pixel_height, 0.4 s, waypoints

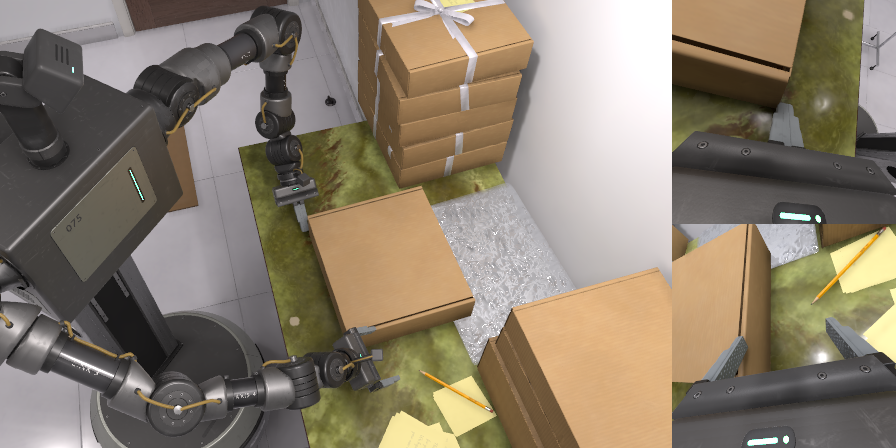R 75 1408 590, 60 67 43, 42 19 -89, 110. L -112 1470 979, 23 71 -66, -95 0 -32, 0. Camera 1491, -2 83 56, 100 2 0

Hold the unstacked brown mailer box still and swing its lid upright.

R380356071494500501500 L303227021499500500501
